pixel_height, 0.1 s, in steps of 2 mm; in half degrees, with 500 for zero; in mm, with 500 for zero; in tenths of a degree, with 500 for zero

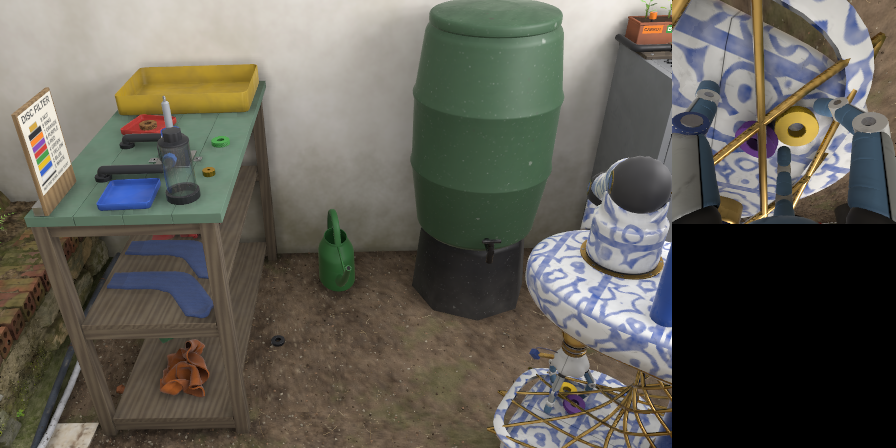R 568 1247 1133, 0 100 0, 71 0 70, 99, tips 0 -82 147, 39 22 147, -39 22 146. Base. Camera 1528, -2 53 85, 100 3 0

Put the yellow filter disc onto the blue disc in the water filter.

R563391140500500500499t500500500i500500500m500500500 B500500500
